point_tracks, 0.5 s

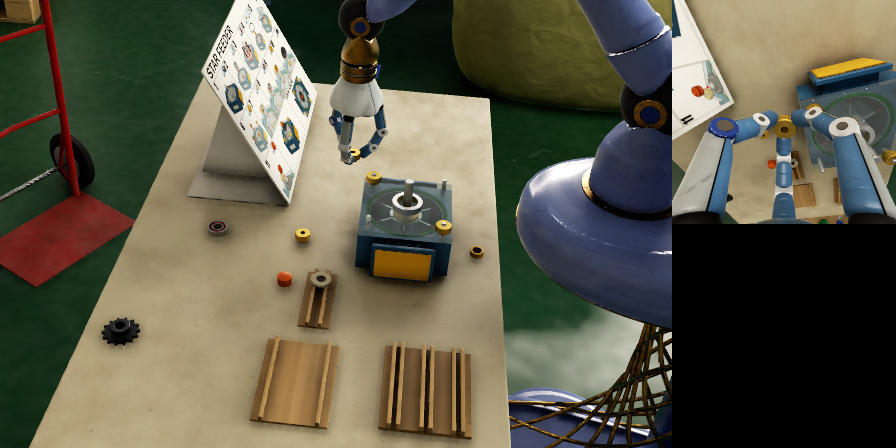R 30 -127 1550, -4 79 62, 65 49 -58, 20, tips 0 -16 146, 15 9 145, -18 10 145. Base. Camera 980, 4 -79 -61
0: (356.1, 90.0, 1.476)
1: (344.7, 145.2, 1.562)
2: (359.8, 155.3, 1.538)
3: (0.000, -0.016, 0.146)
4: (0.015, 0.009, 0.145)
5: (-0.018, 0.010, 0.145)
base: (0.000, 0.000, 0.000)

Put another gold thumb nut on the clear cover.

0: (371.5, 124.9, 1.372)
1: (359.0, 187.9, 1.445)
2: (374.4, 187.7, 1.447)
3: (0.000, 0.001, 0.137)
4: (-0.005, -0.005, 0.132)
5: (0.002, -0.001, 0.134)
